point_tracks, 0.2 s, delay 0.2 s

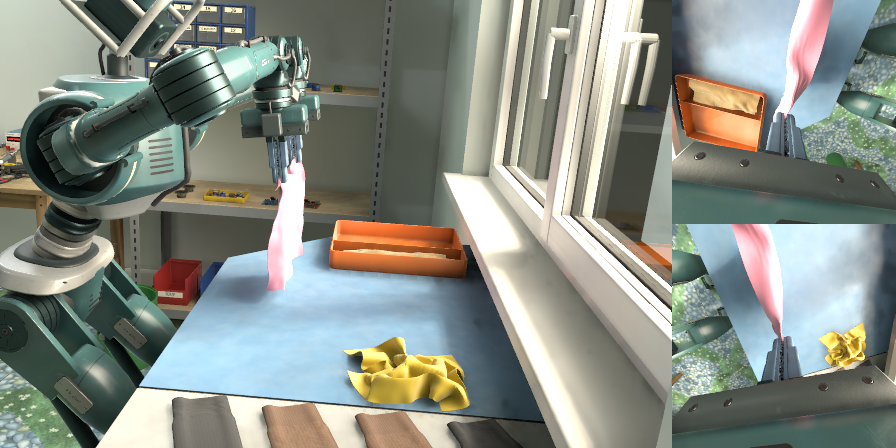R -99 -86 1165, 7 96 27, 99 -5 -9, 2. L -84 -139 1350, 7 96 26, -99 4 9, 2. Base. Camera 1242, 6 -96 -28
0: (272.7, 106.5, 1.132)
1: (272.9, 175.0, 1.166)
2: (285.3, 174.4, 1.164)
10: (289.3, 96.5, 1.318)
11: (288.9, 155.9, 1.351)
12: (299.6, 155.3, 1.349)
base: (0.000, 0.000, 0.000)

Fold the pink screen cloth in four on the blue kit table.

0: (286.4, 124.2, 1.139)
1: (282.8, 191.6, 1.172)
2: (294.9, 191.6, 1.170)
10: (300.9, 111.7, 1.326)
11: (297.8, 170.2, 1.359)
12: (307.9, 170.1, 1.357)
